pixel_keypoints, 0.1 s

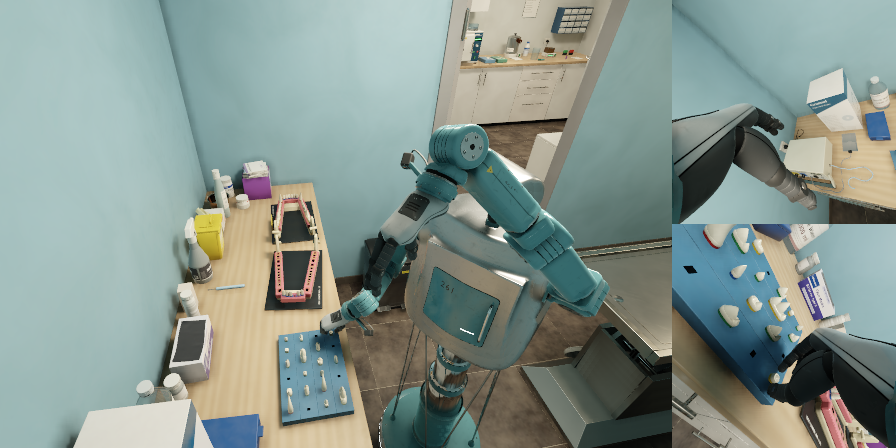R -17 385 1288, -5 57 82, -99 11 -14, 12, tips 15 28 124, 16 66 125, 6 44 74. L 97 76 604, -5 84 54, 68 -37 63, 96, tips 15 12 123, 21 -106 124, 4 -106 125. Base. Camera 1108, -1 -81 -58

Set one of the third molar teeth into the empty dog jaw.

R496642503500658503489661502t500500500i500499500m500500499 L567474500 B500500500
